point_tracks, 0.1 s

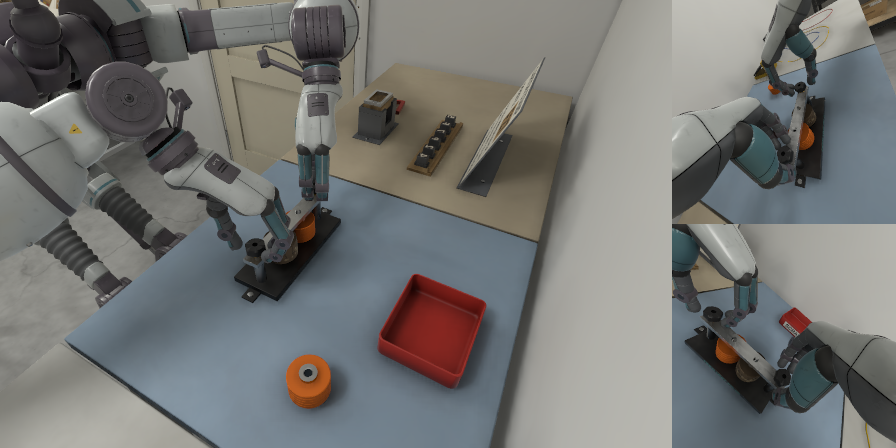R -129 30 599, -1 73 68, 97 18 -18, 37, tips 21 30 153, 33 87 155, 9 87 154. L -39 -78 716, 0 73 69, -8 -68 73, 38, tips 21 -28 153, 34 -87 154, 9 -87 154. Base. Camera 1373, 0 -74 -67
0: (238.7, 179.3, 0.517)
1: (234.3, 238.7, 0.604)
2: (268.8, 245.6, 0.593)
3: (0.021, 0.030, 0.153)
4: (0.033, 0.087, 0.155)
5: (0.009, 0.087, 0.154)
10: (310.7, 122.0, 0.634)
11: (313.1, 171.7, 0.737)
12: (314.4, 190.7, 0.695)
13: (0.021, -0.028, 0.153)
14: (0.034, -0.087, 0.154)
15: (0.009, -0.087, 0.154)
base: (0.000, 0.000, 0.000)

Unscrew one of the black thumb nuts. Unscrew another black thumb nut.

0: (239.8, 178.7, 0.518)
1: (239.0, 234.3, 0.611)
2: (266.1, 249.8, 0.587)
3: (0.021, 0.029, 0.153)
10: (311.7, 121.9, 0.634)
11: (318.9, 172.3, 0.736)
12: (309.2, 190.2, 0.696)
13: (0.021, -0.029, 0.153)
